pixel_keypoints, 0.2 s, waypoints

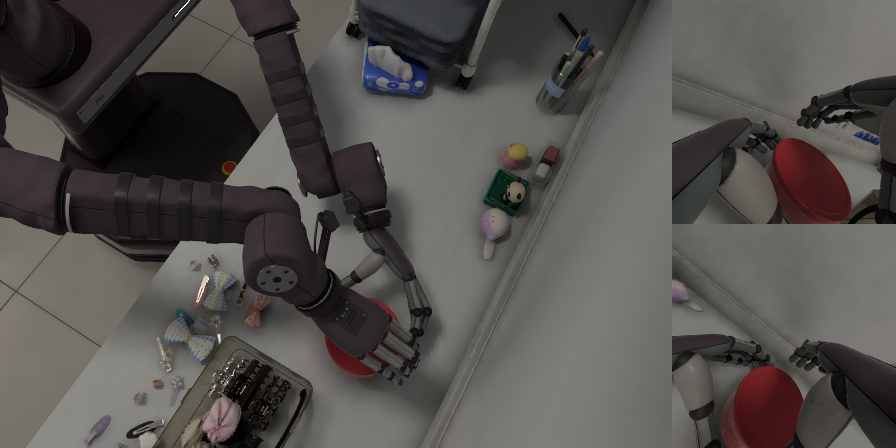R 34 160 809, 0 39 92, 88 43 -19, 114, tips 15 -42 126, 21 127 129, 4 127 129, -12 128 124, -30 128 106. L 50 156 858, -38 92 7, -91 -39 14, 114, tips 15 32 133, 21 -116 138, 4 -115 137, -13 -116 133, -29 -117 115. Camera 913, 2 -38 -93

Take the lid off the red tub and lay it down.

R521632531483629528559688527t500500500i499500500m500499500r500500501l501501499 L552565507487641506560690507t500499500i499501500m500499500r500501500l500500500
